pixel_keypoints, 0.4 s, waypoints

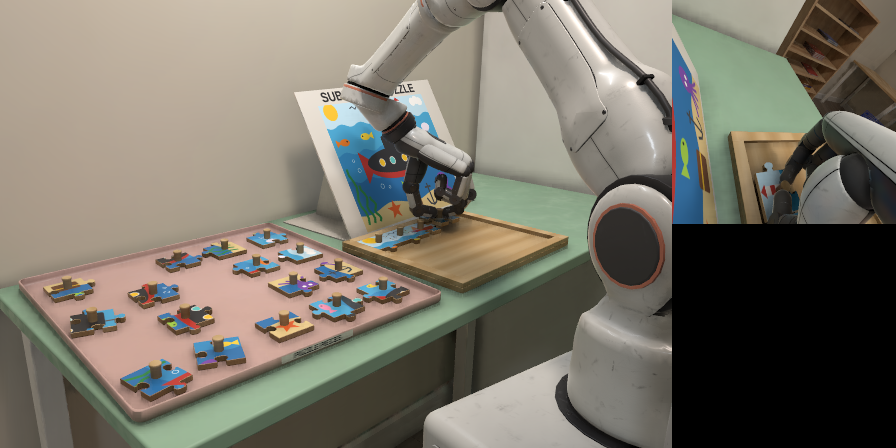R 202 -9 1190, 5 94 34, 100 -6 2, 0, tips 24 50 154, 26 79 156, 9 64 89, -15 61 80, -31 59 72. Base. Camera 374, -1 -95 -30

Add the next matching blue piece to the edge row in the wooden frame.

R603407501598497501608496501t501503498i501496498m500499500r500500500l501500500 B500500500
